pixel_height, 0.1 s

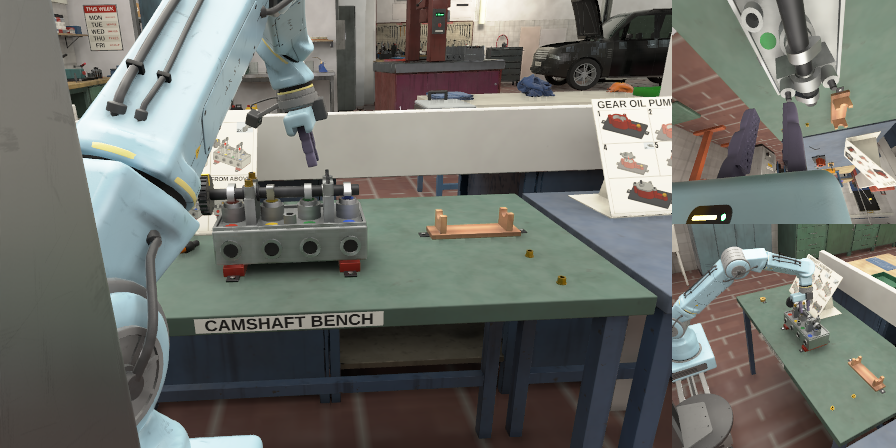R -46 182 868, 22 98 2, 4 -3 100, 26. Base. Camera 395, -1 34 94, 100 2 0

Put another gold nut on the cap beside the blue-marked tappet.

R334156209491462490500 B500500500
